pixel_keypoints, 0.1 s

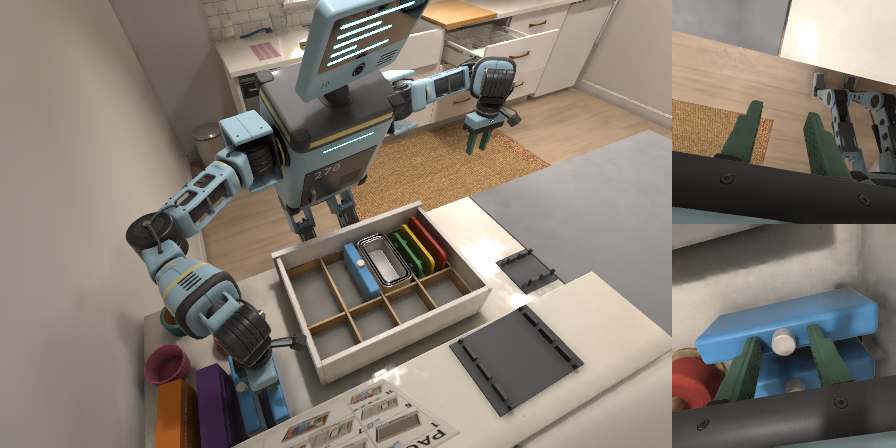R -144 324 687, 6 68 73, 40 65 -64, 44. L 447 -242 1019, 6 68 73, -92 33 -23, 41. Base. Camera 802, -6 -68 -73

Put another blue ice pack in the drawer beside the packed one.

R419691500431715482434731519 L649334500 B500500500
